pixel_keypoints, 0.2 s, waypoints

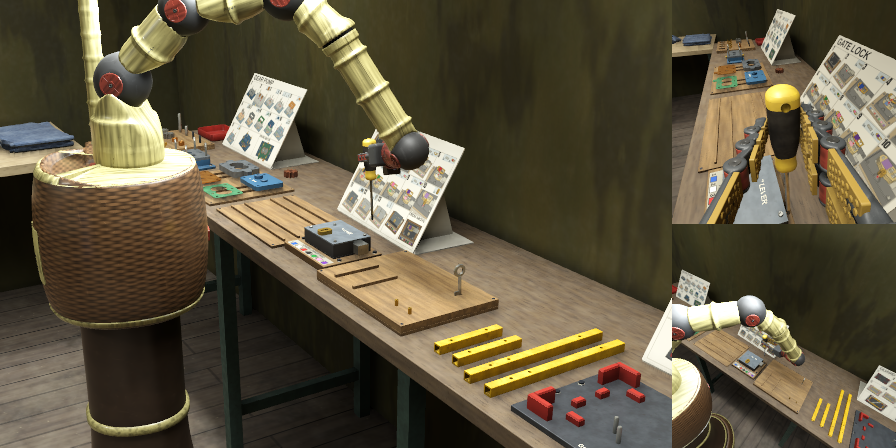R 86 -163 2105, -25 -3 97, 96 -11 25, 32. Base. Camera 801, -1 -94 -33

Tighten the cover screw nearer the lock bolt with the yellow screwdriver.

R542419504523416506535414503 B500500500
